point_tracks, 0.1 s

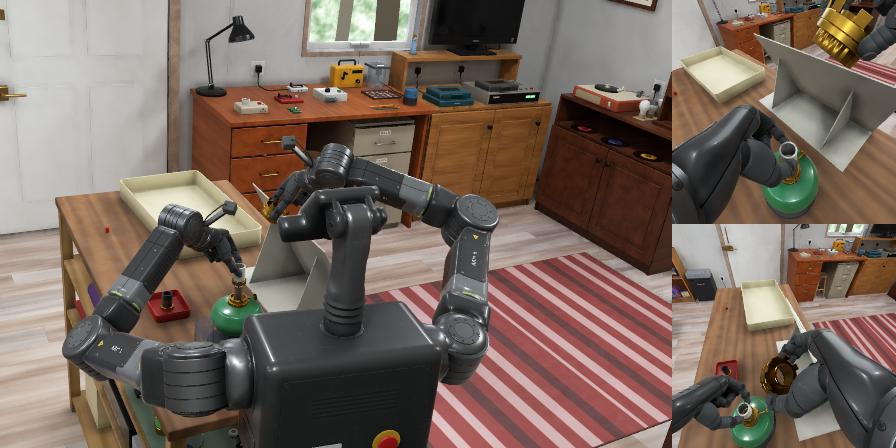R -134 -35 1691, -63 70 34, 2 -42 91, 50, tips 16 14 124, 24 79 125, 6 80 126, -10 43 56, -22 42 51. L -223 99 1713, 46 79 41, 7 43 -90, 11, tips 15 -29 124, 16 -64 125, 6 -45 62, -10 -42 56, -22 -41 51. Base. Camera 1049, 10 -90 -42
0: (308.0, 168.9, 1.650)
1: (273.9, 213.9, 1.659)
2: (276.8, 201.4, 1.723)
3: (0.016, 0.014, 0.124)
4: (0.024, 0.079, 0.125)
5: (0.006, 0.080, 0.126)
6: (-0.010, 0.043, 0.056)
7: (-0.022, 0.042, 0.051)
10: (209.5, 225.2, 1.663)
11: (236.9, 269.9, 1.699)
12: (237.6, 263.3, 1.727)
13: (0.015, -0.029, 0.124)
14: (0.016, -0.064, 0.125)
15: (0.006, -0.045, 0.062)
16: (-0.010, -0.042, 0.056)
17: (-0.022, -0.041, 0.051)
base: (0.000, 0.000, 0.000)

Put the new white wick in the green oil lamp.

0: (308.0, 168.8, 1.650)
1: (274.2, 212.5, 1.665)
2: (276.5, 202.6, 1.716)
3: (0.017, 0.037, 0.120)
4: (0.023, 0.067, 0.123)
5: (0.006, 0.069, 0.123)
6: (-0.010, 0.042, 0.057)
7: (-0.021, 0.042, 0.051)
10: (209.6, 227.5, 1.665)
11: (237.0, 270.8, 1.705)
12: (237.5, 266.6, 1.723)
13: (0.016, -0.043, 0.120)
14: (0.018, -0.050, 0.121)
15: (0.006, -0.045, 0.063)
16: (-0.010, -0.043, 0.056)
17: (-0.021, -0.041, 0.052)
